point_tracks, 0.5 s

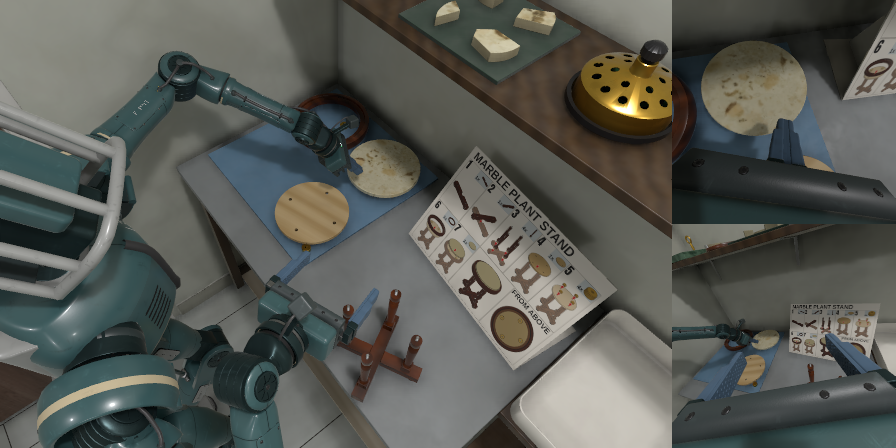R 1 82 706, 52 -51 69, 84 44 -31, 110. L 56 -144 1248, 59 37 71, 15 82 -55, 0. Base. Camera 1073, -1 -56 -83
0: (288.8, 331.0, 0.623)
1: (300.0, 257.6, 0.726)
2: (373.4, 298.8, 0.686)
10: (328.9, 146.1, 1.162)
11: (357.0, 171.2, 1.242)
12: (355.6, 165.5, 1.253)
base: (0.000, 0.000, 0.000)

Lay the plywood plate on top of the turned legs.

0: (288.0, 331.5, 0.623)
1: (299.3, 257.9, 0.725)
2: (372.8, 299.1, 0.685)
10: (328.6, 146.1, 1.161)
11: (356.7, 171.2, 1.241)
12: (355.4, 165.5, 1.252)
base: (-0.061, -0.058, 0.230)
